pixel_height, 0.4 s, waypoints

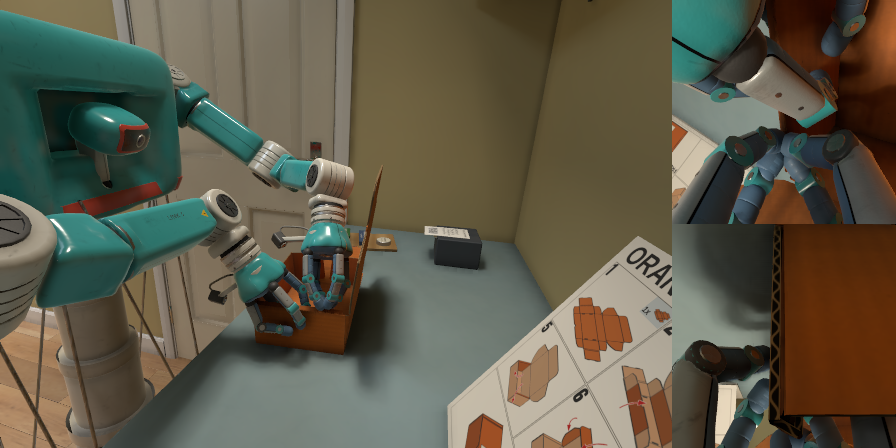R -58 325 484, 61 79 -9, 66 -44 61, 18, tips 0 -17 121, 19 0 122, 0 15 122, -17 0 121. L -11 285 482, -1 80 -60, -53 50 68, 0, tips 0 5 121, 6 0 124, 0 -8 122, -8 0 121. Base. Camera 373, 1 30 95, 100 -2 0

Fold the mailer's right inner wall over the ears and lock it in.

R296322048500500500507t500497500i503500500m500503499r497500500 L324310069503500500500t500497499i488500494m500507496r504500498 B500500500
